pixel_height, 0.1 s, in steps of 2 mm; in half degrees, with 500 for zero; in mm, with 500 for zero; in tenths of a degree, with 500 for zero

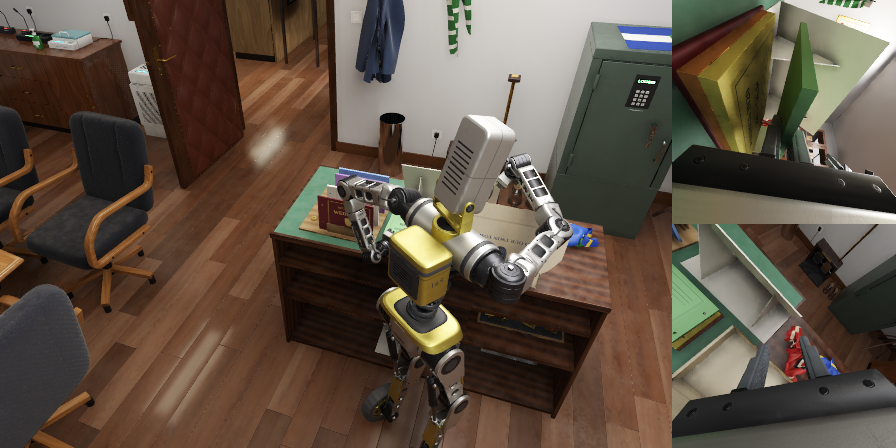R 621 1039 1530, 6 77 64, 73 -47 50, 42. L 257 1298 1539, 71 2 70, 1 -100 2, 10. Base. Camera 2170, -2 63 78, 100 2 0

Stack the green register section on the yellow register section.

R503180566 L404232435499500501490 B500500500
